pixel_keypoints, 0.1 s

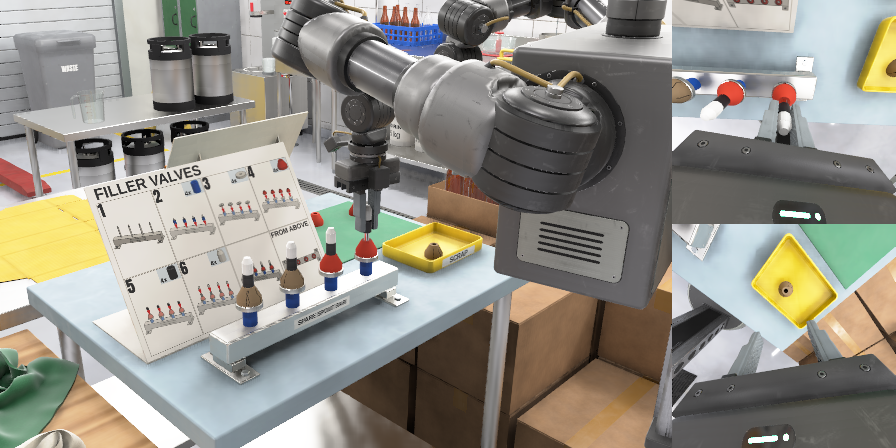R 237 -124 1429, 0 93 37, -19 -36 91, 62. L 55 -1 1260, 0 93 36, 83 -20 52, 17. Base. Camera 615, 0 -93 -36

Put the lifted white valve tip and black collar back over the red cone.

R617322500 L531406502535499500523503503 B500500500
